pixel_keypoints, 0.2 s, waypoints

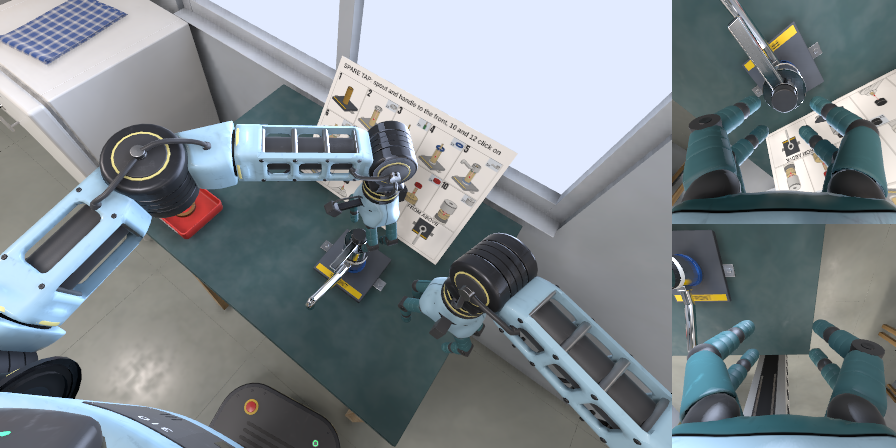R 158 161 575, -5 49 87, 79 56 -27, 60, tips 18 -38 131, 19 38 131, -19 38 131, -19 -38 131. L 65 11 679, -5 49 87, -30 -84 46, 50, tips 18 35 131, 19 -32 131, -19 -25 130, -19 26 130. Base. Camera 757, 5 -49 -87

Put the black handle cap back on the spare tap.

R621612501574621502617669499t500500500i500500500m500501500r500500500 L531429461515462471530515462t500504500i500494500m500487501r500512501 B500500500
